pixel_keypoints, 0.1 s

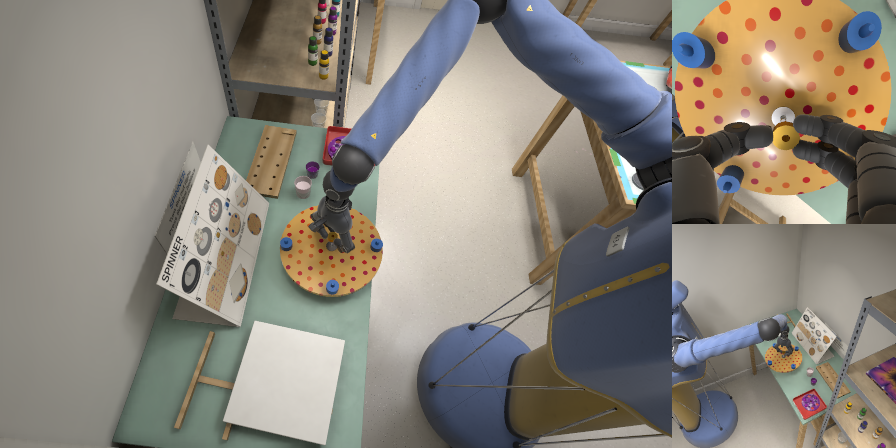R -9 42 1156, -6 52 85, -60 -70 38, 19, tips 0 -22 158, 15 19 160, -15 21 160. Base. Camera 1114, 6 -52 -85

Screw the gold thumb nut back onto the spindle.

R498489502498526505493518500t500505498i500496499m500494498 B500500500
